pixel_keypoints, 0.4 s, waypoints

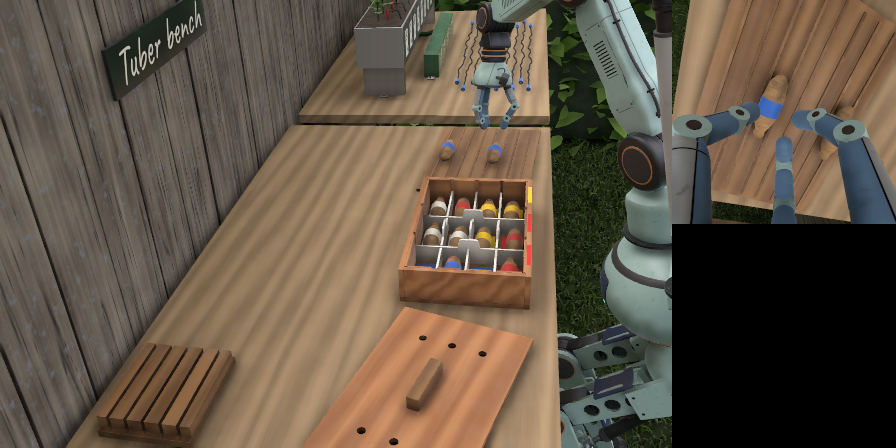R 382 -252 1835, 0 96 28, -92 -12 39, 33, tips 0 -34 147, 15 9 147, -18 11 146. Base. Camera 846, -9 -86 -50

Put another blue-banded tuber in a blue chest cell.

R655294527662366527644364526t500500500i500500500m500500500 B500500500
